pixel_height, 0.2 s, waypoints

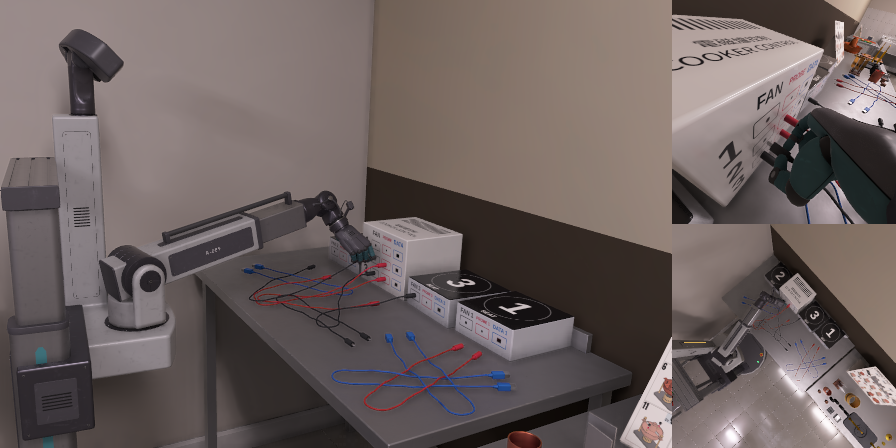R 113 605 1962, 27 91 31, 66 6 -75, 0, tips 20 36 104, 19 59 104, 7 32 69, -8 28 64, -17 31 56. Base. Camera 683, 1 24 97, 100 -3 0

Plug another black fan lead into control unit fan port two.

R365262077500499499500t500506496i501494497m500500500r500500499l501500501 B500500500
